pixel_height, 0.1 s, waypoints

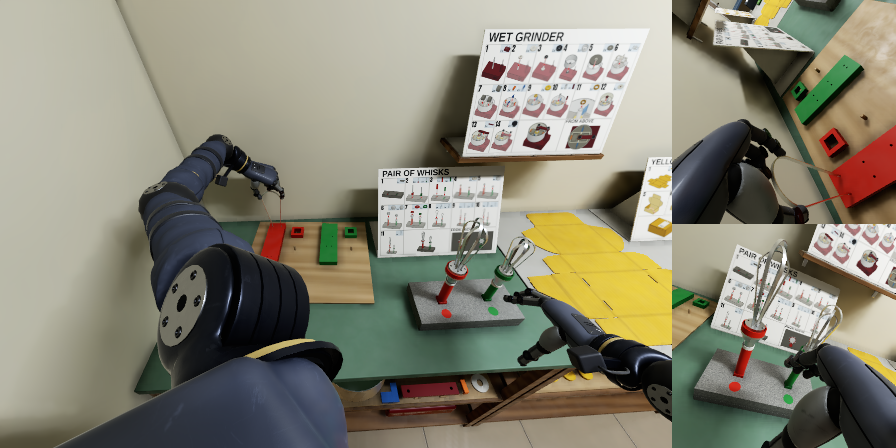R 361 491 240, -24 93 27, 18 -23 95, 96, tips 15 -12 123, 21 106 124, 4 106 125, -13 107 122, -28 104 102. L -224 510 713, -1 97 26, -100 0 -2, 39, tips 15 -10 124, 15 -84 125, 6 -44 70, -10 -40 63, -21 -40 56. Base. Head 61 42. Camera 680, 0 67 75, 100 0 0

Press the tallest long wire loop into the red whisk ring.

R516327188500501500500t500500500 L269192185500500500485t500488499i500512499m500500497r500500497l501500499 B500500500 E497500
